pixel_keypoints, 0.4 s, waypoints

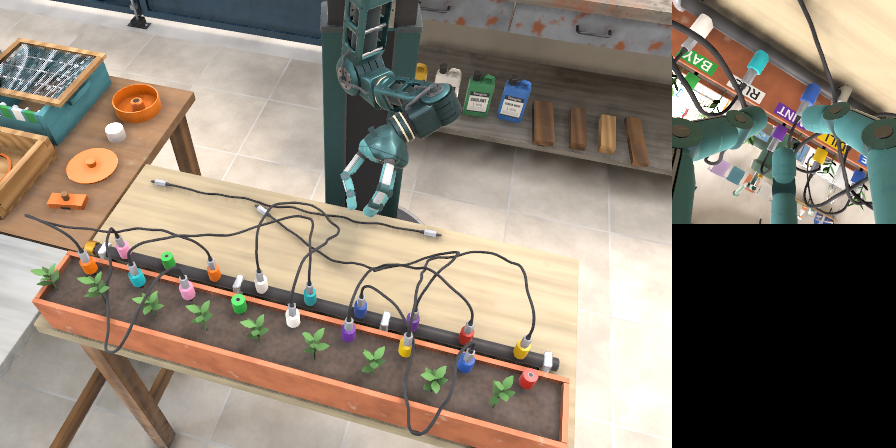R 55 -34 1097, -34 94 3, 93 34 -16, 29, tips 0 -23 153, 20 12 153, -20 11 153. Base. Camera 982, 0 -63 -78

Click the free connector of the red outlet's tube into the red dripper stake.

R534393516489454535508473553t500500500i500500500m500500500 B500500500
